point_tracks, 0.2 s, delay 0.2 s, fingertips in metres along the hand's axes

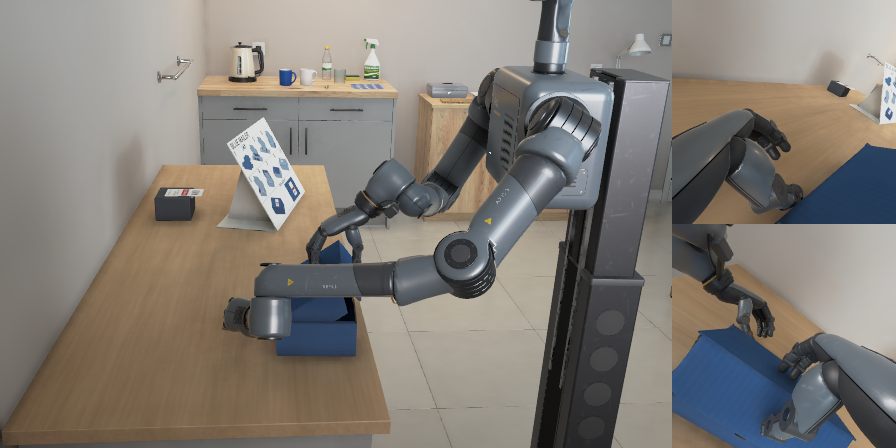R -2 88 1457, -7 94 32, -100 -7 -4, 61, tips 17 7 124, 27 84 125, 6 84 124, -16 84 121. L -161 192 1417, 26 28 92, 94 14 -30, 44, tips 17 -17 123, 26 -77 124, 6 -77 125, -15 -78 121. Base. Camera 1519, 3 -94 -34
0: (338.4, 211.1, 1.418)
1: (352.9, 265.5, 1.459)
2: (315.3, 263.1, 1.456)
3 thumb: (0.017, 0.007, 0.124)
4 index: (0.027, 0.084, 0.125)
5 middle: (0.006, 0.084, 0.124)
6 ring: (-0.016, 0.084, 0.121)
10: (234.8, 305.4, 1.306)
11: (271.5, 318.1, 1.407)
12: (243.5, 312.6, 1.426)
13 thumb: (0.017, -0.017, 0.123)
14 index: (0.026, -0.077, 0.124)
15 middle: (0.006, -0.077, 0.125)
16 ring: (-0.015, -0.078, 0.121)
base: (0.000, 0.000, 0.000)

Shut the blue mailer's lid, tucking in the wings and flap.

0: (349.1, 226.8, 1.431)
1: (348.8, 281.8, 1.472)
2: (314.9, 272.1, 1.463)
3 thumb: (0.017, 0.011, 0.123)
5 middle: (0.006, 0.084, 0.125)
6 ring: (-0.016, 0.083, 0.121)
10: (234.8, 305.5, 1.306)
11: (272.1, 318.3, 1.406)
12: (242.8, 312.6, 1.427)
13 thumb: (0.018, -0.014, 0.124)
15 middle: (0.006, -0.078, 0.125)
16 ring: (-0.016, -0.078, 0.121)
